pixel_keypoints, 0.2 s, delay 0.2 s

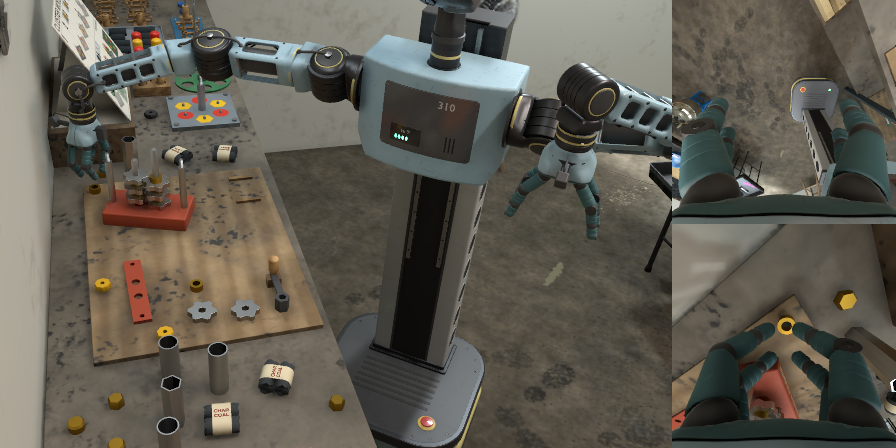R -577 -128 1766, -5 81 59, 30 -55 78, 17, tips 18 -17 131, 19 16 131, -19 16 131, -19 -16 131. L 354 -15 1222, -6 80 59, -92 -28 29, 112, tips 19 66 131, 19 -66 131, -19 -66 131, -19 66 131. Base. Camera 1051, 6 -81 -59

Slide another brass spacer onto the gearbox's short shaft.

R249355504251427502261414505t500500500i500501501m500501501r500499501 L732390500 B500500500
